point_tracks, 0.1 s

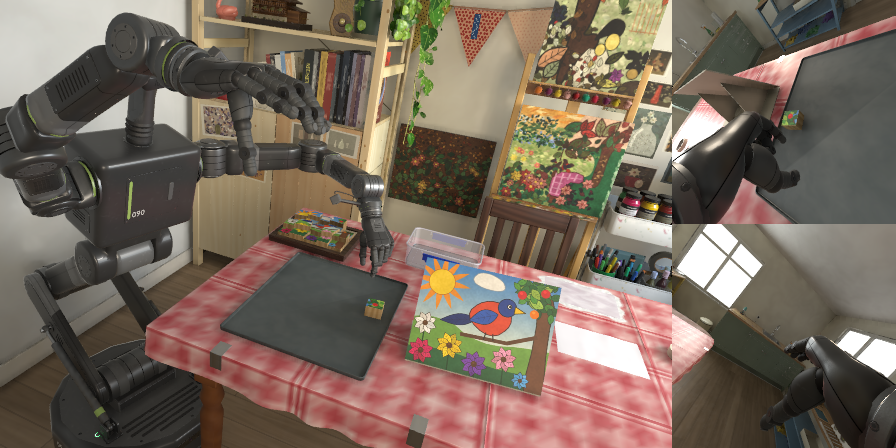R -64 -94 556, 46 89 6, 78 -36 -52, 96, tips 15 -12 123, 21 106 124, 4 106 125, -13 107 122, -28 104 102. L 88 118 1272, -13 90 42, -38 -43 82, 30, tips 15 -15 125, 15 -77 125, 6 -43 74, -10 -40 66, -21 -39 60. Base. Camera 702, 12 -90 -41
0: (234.9, 54.3, 0.549)
1: (249.2, 165.8, 0.586)
2: (318.5, 122.2, 0.526)
3: (0.015, -0.012, 0.123)
4: (0.021, 0.106, 0.124)
5: (0.004, 0.106, 0.125)
6: (-0.013, 0.107, 0.122)
7: (-0.028, 0.104, 0.102)
10: (374.1, 226.8, 1.222)
11: (363.1, 261.4, 1.292)
12: (371.0, 270.7, 1.251)
13: (0.015, -0.015, 0.125)
14: (0.015, -0.077, 0.125)
15: (0.006, -0.043, 0.074)
16: (-0.010, -0.040, 0.066)
17: (-0.021, -0.039, 0.060)
base: (0.000, 0.000, 0.000)

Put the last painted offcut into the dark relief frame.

0: (234.9, 54.5, 0.548)
1: (249.3, 166.0, 0.586)
2: (318.6, 122.4, 0.526)
10: (379.3, 235.6, 1.178)
11: (370.5, 270.9, 1.250)
12: (373.1, 280.9, 1.205)
13: (0.015, -0.016, 0.125)
15: (0.007, -0.043, 0.074)
16: (-0.010, -0.040, 0.065)
